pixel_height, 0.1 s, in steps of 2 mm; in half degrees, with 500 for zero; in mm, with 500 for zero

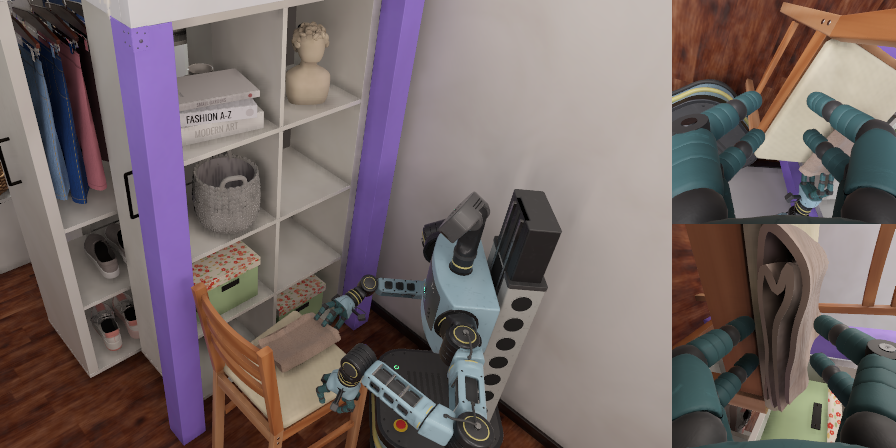R 85 1483 1362, -70 27 -66, -20 -96 -18, 46, tips 18 -31 131, 19 31 131, -19 31 131, -19 -31 131. L 114 1332 959, -18 96 19, -91 -24 34, 35, tips 18 26 131, 19 -25 131, -19 -25 131, -19 25 131. Camera 1955, 5 61 79, 100 -9 0

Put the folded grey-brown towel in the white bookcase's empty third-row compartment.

R322324236500500500497t500501500i500498500m500499500r500501500 L333398312500500500501t500500500i500500500m500500500r500500500
